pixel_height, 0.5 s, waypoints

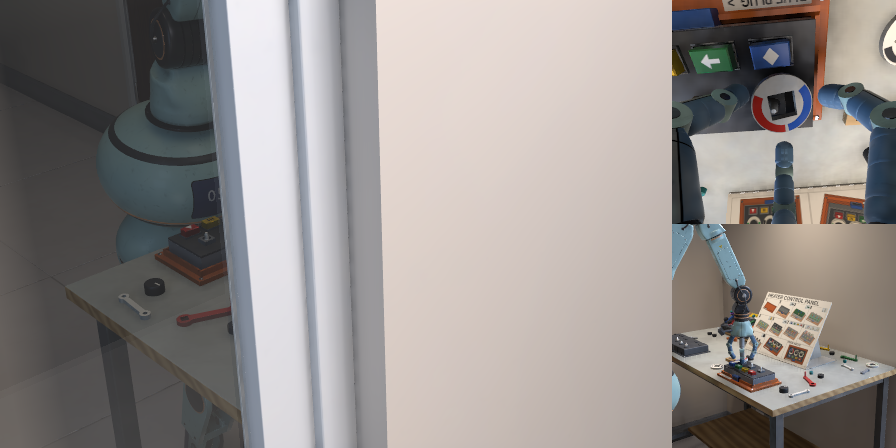R -152 835 1792, 0 100 1, 99 0 11, 64, tips 0 -41 146, 34 20 146, -35 20 147. Base. Camera 905, -2 44 90, 100 4 0

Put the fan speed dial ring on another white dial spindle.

R268212058500500500501t500500500i500500500m500500500 B500500500
